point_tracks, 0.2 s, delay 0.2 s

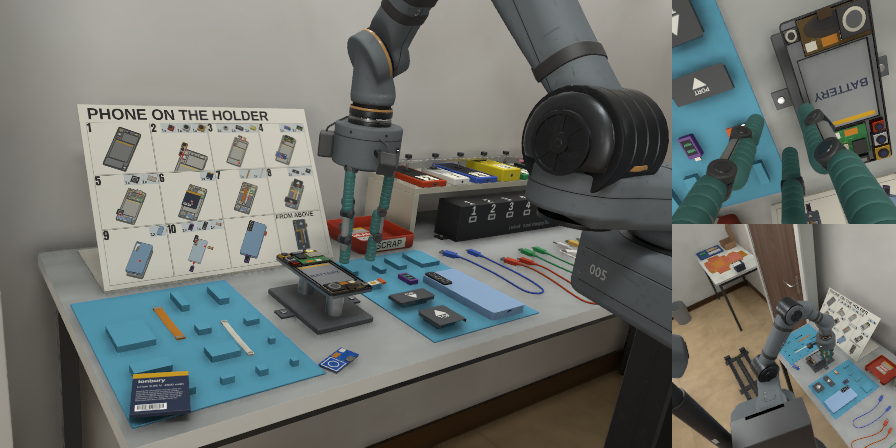R 28 41 909, -11 94 31, -53 21 -82, 38. Base. Camera 390, 10 -95 -30
0: (362.1, 174.5, 0.872)
1: (362.0, 244.4, 0.933)
2: (343.4, 253.6, 0.885)
base: (0.000, 0.000, 0.000)

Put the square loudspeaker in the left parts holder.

0: (343.0, 183.2, 0.787)
1: (349.5, 261.8, 0.841)
2: (317.7, 268.4, 0.805)
